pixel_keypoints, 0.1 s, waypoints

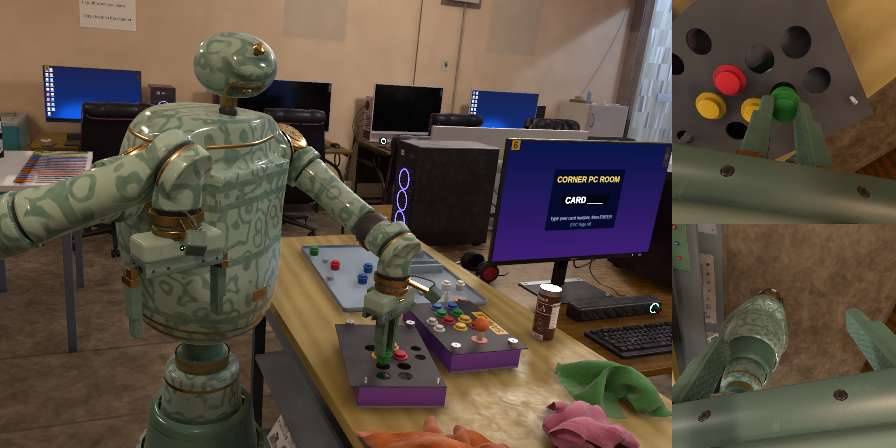R -216 126 795, -6 96 28, -73 15 -67, 110. L 95 240 1136, -8 96 27, -63 17 -76, 21. Base. Camera 1463, 7 -96 -27

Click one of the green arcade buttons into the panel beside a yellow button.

R342510500 L552606504543692510549687496 B500500500
